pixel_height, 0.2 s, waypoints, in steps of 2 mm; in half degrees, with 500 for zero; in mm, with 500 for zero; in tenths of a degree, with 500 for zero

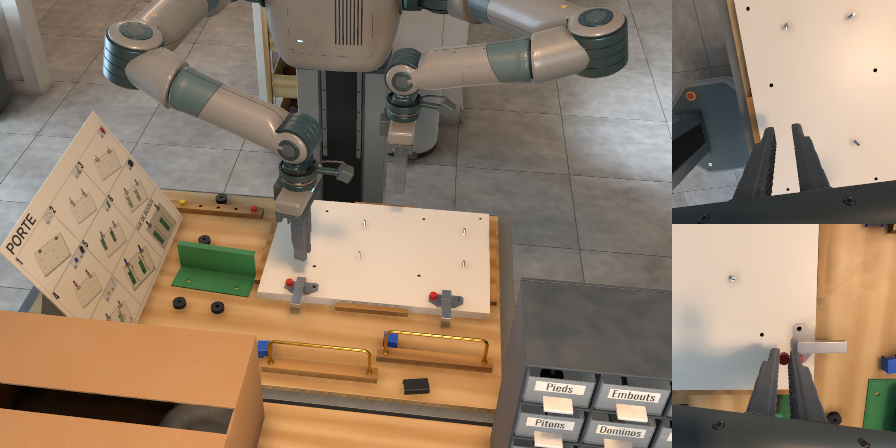R -73 1031 1144, 0 100 1, -30 1 -96, 12. L 122 1003 1317, 0 100 0, -13 0 -99, 21. Base. Camera 1935, -1 65 76, 100 1 0

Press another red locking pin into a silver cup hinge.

R313265444498483499488 L398182466 B500500500
